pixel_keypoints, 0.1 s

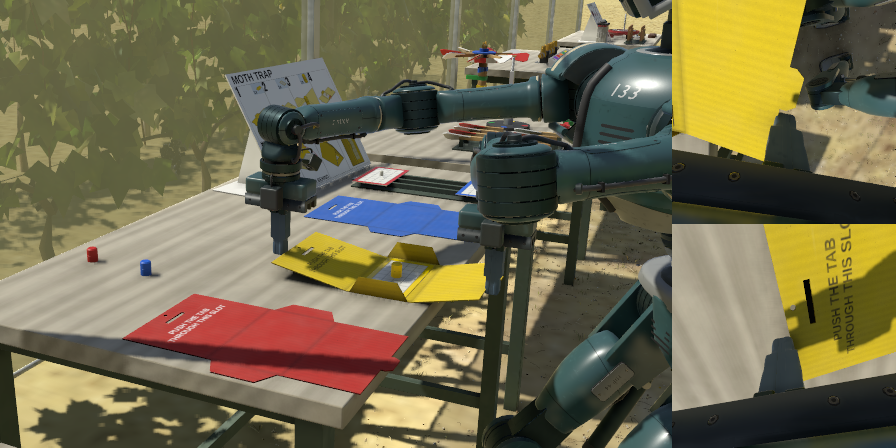R -94 38 1412, -3 95 32, 92 15 -36, 0. L 242 95 1282, -1 95 31, 92 13 -36, 0. Base. Camera 503, 2 -95 -30

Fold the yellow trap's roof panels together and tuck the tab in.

R447416494442517494452520494 L657466498658579498645575498 B500500500
